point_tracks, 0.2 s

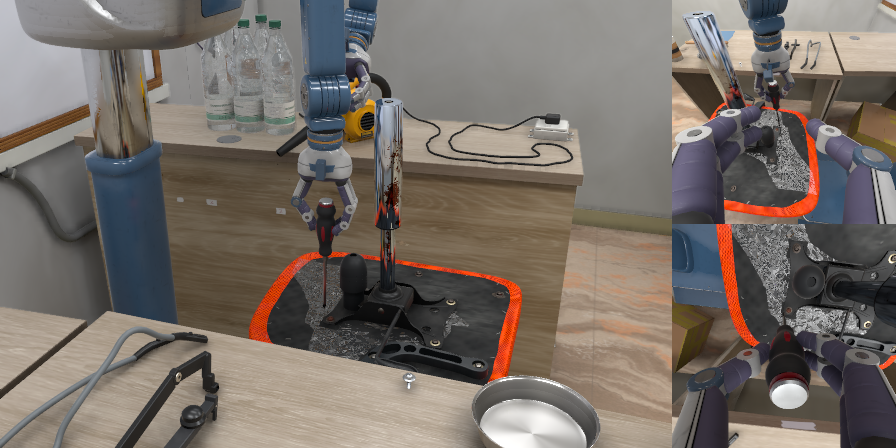R -20 -1 1230, -1 90 44, 98 9 -16, 25, tips 0 -21 145, 12 20 146, -12 23 146. L 3 -244 1363, -20 79 -57, -96 -5 27, 45, tips 0 31 146, 12 -31 147, -12 -30 147. Camera 1364, -2 -91 -42
0: (324.0, 159.3, 1.177)
1: (311.3, 221.2, 1.234)
2: (336.2, 223.4, 1.226)
3: (0.000, -0.021, 0.145)
4: (0.012, 0.020, 0.146)
5: (-0.012, 0.023, 0.146)
10: (348.2, 60.1, 1.432)
11: (320.9, 100.0, 1.372)
12: (352.5, 100.0, 1.354)
13: (0.000, 0.031, 0.146)
14: (0.012, -0.031, 0.147)
15: (-0.012, -0.030, 0.147)

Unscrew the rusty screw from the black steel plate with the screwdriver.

0: (327.0, 164.0, 1.185)
1: (318.5, 226.1, 1.238)
2: (335.1, 227.5, 1.234)
3: (0.000, 0.002, 0.135)
4: (0.012, 0.002, 0.139)
5: (-0.012, 0.003, 0.139)
10: (348.0, 60.1, 1.432)
11: (320.8, 100.1, 1.372)
12: (352.4, 100.0, 1.354)
13: (0.000, 0.032, 0.145)
